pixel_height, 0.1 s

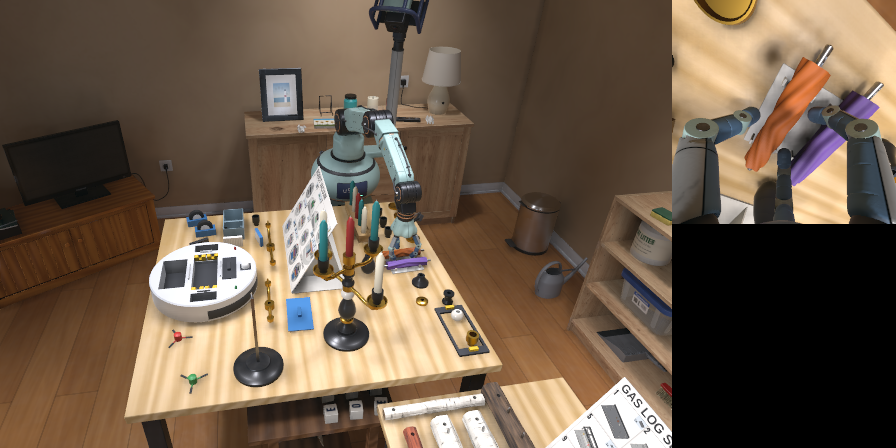R 258 1049 1476, -1 100 1, 23 1 -97, 62, tips 0 -39 146, 34 20 147, -34 20 146. Base. Camera 1080, 1 53 85, 100 -2 0

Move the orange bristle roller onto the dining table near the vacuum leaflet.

R400251031500500500493t500507500i495497500m505497500 B500500500
